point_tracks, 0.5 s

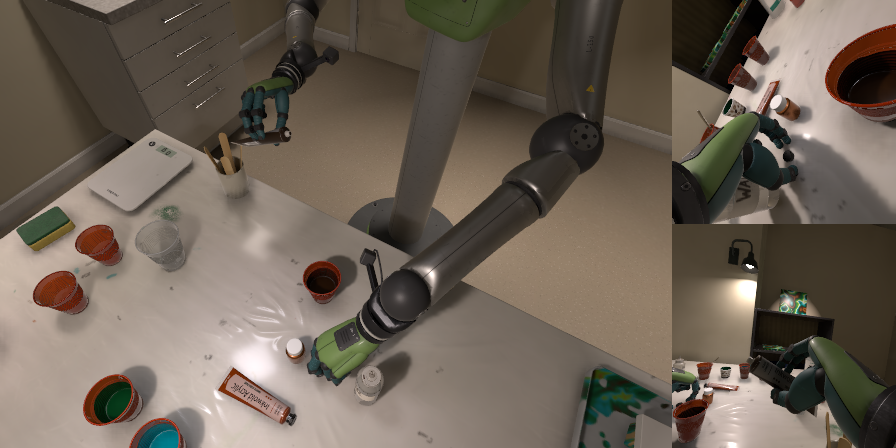R -134 -172 704, -3 100 -4, -62 -5 -78, 29, tips 15 24 125, 24 67 125, 6 68 125, -10 43 56, -22 42 51. L 5 251 663, 4 68 74, 95 -25 18, 34, tips 15 -22 125, 24 -70 125, 6 -71 125, -10 -40 66, -22 -39 60. Camera 699, 0 -59 -81
0: (268.1, 73.8, 0.709)
1: (275.5, 137.5, 0.723)
2: (256.1, 131.5, 0.685)
3: (0.015, 0.024, 0.125)
4: (0.024, 0.067, 0.125)
5: (0.006, 0.068, 0.125)
6: (-0.010, 0.043, 0.056)
7: (-0.022, 0.042, 0.051)
10: (334.8, 330.1, 0.574)
11: (351.4, 355.6, 0.667)
12: (323.3, 364.9, 0.658)
13: (0.015, -0.022, 0.125)
14: (0.024, -0.070, 0.125)
15: (0.006, -0.071, 0.125)
16: (-0.010, -0.040, 0.066)
17: (-0.022, -0.039, 0.060)

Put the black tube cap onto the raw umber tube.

0: (268.0, 73.6, 0.708)
1: (272.7, 136.5, 0.717)
2: (259.0, 132.3, 0.690)
3: (0.017, 0.039, 0.121)
4: (0.023, 0.061, 0.124)
5: (0.006, 0.062, 0.123)
6: (-0.010, 0.042, 0.056)
7: (-0.021, 0.041, 0.052)
10: (334.7, 330.1, 0.574)
11: (347.2, 357.0, 0.666)
12: (327.7, 363.5, 0.659)
13: (0.015, -0.032, 0.125)
14: (0.024, -0.061, 0.126)
15: (0.006, -0.063, 0.125)
17: (-0.021, -0.039, 0.060)
